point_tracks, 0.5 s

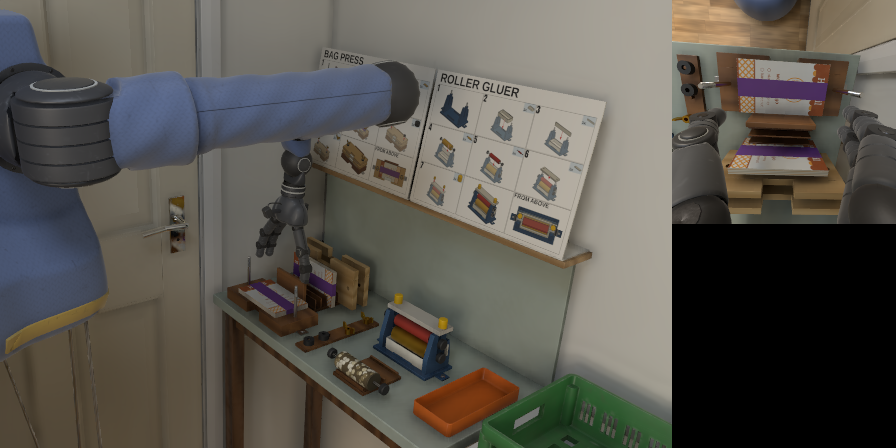R -132 96 1754, -14 94 31, -62 -32 71, 152, tips 0 -89 176, 15 88 178, -15 88 178. Base. Camera 837, 5 -94 -35
0: (288.8, 216.2, 1.717)
1: (303.3, 273.7, 1.692)
2: (264.4, 249.0, 1.815)
3: (0.000, -0.089, 0.176)
4: (0.015, 0.088, 0.178)
5: (-0.015, 0.088, 0.178)
base: (0.000, 0.000, 0.000)

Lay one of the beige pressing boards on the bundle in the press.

0: (294.5, 194.2, 1.777)
1: (313.6, 245.0, 1.770)
2: (281.6, 229.8, 1.874)
3: (0.000, -0.076, 0.177)
4: (0.015, 0.071, 0.178)
5: (-0.015, 0.065, 0.178)
